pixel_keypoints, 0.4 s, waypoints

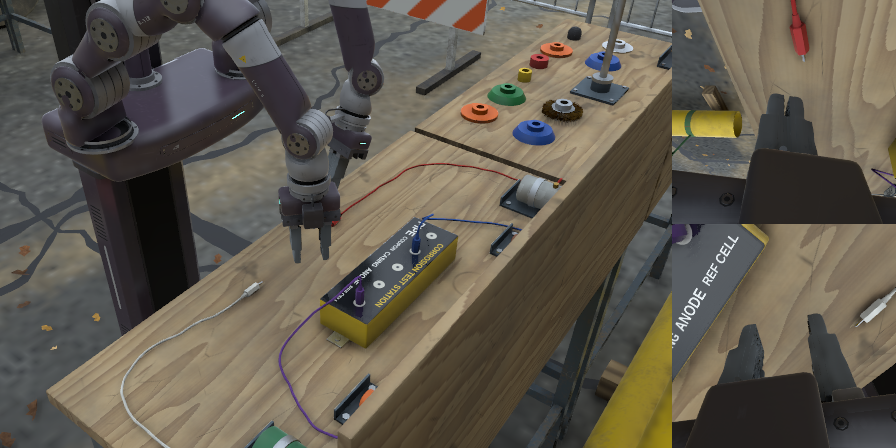R -44 47 1184, 0 83 56, -98 11 -16, 37. L -11 -82 1383, -30 88 38, 61 48 -63, 2. Base. Camera 863, 0 -80 -60

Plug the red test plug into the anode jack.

R439472500461548509429542523 L519374538510464510487450518 B500500500
